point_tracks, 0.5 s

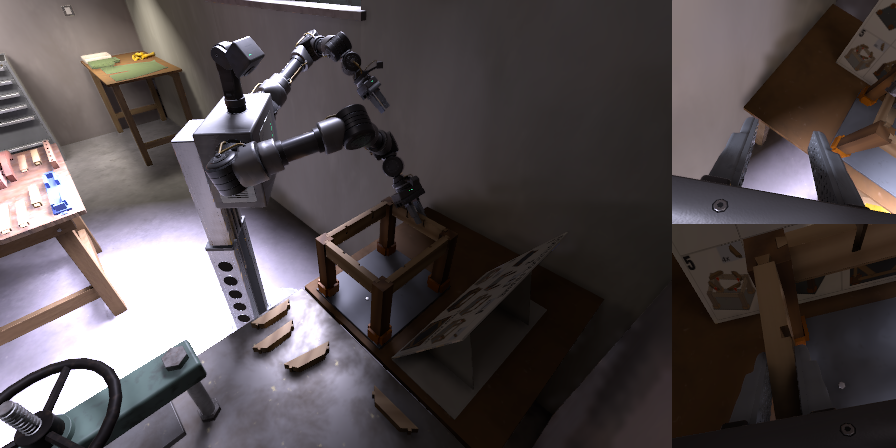R 298 -18 1177, 47 88 5, -77 43 -47, 20. L 193 -469 1341, 65 73 22, -43 58 -69, 45. Base. Camera 1801, -4 -78 -63
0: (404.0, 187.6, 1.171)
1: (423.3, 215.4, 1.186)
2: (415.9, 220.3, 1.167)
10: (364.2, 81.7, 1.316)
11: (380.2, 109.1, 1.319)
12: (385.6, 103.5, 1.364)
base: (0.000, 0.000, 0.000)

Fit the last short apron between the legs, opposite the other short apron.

0: (404.2, 191.2, 1.178)
1: (421.3, 220.1, 1.189)
2: (417.7, 222.5, 1.179)
10: (364.7, 81.9, 1.315)
11: (380.7, 109.3, 1.318)
12: (386.1, 103.7, 1.363)
